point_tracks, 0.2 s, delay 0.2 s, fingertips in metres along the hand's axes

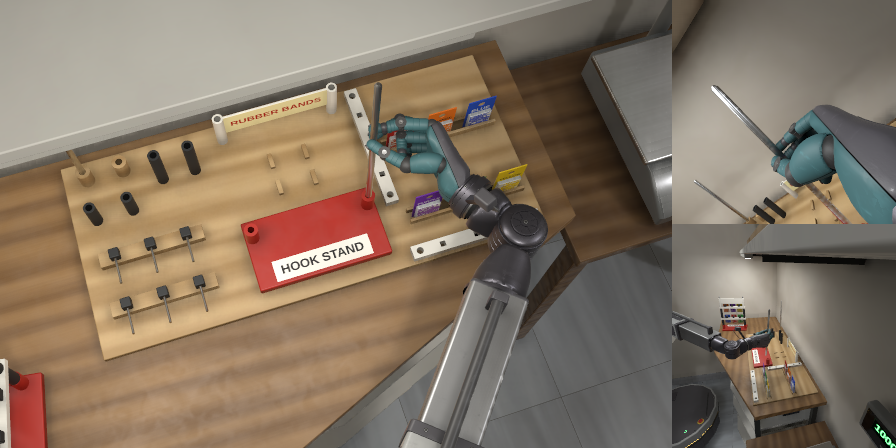R 56 -113 1192, -99 -9 8, 11 -95 30, 5, tips 17 43 122, 22 64 122, 5 62 122, -9 31 78, -19 32 71. Camera 1324, 1 -37 -93
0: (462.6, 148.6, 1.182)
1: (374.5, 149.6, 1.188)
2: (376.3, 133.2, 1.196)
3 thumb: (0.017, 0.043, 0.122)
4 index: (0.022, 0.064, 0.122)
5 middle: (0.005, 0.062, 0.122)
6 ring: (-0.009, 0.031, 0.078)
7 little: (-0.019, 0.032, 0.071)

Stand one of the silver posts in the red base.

0: (461.4, 151.7, 1.190)
1: (374.1, 151.2, 1.198)
2: (375.5, 137.7, 1.203)
3 thumb: (0.018, 0.057, 0.116)
4 index: (0.022, 0.058, 0.121)
5 middle: (0.005, 0.055, 0.119)
6 ring: (-0.009, 0.031, 0.079)
7 little: (-0.018, 0.032, 0.071)
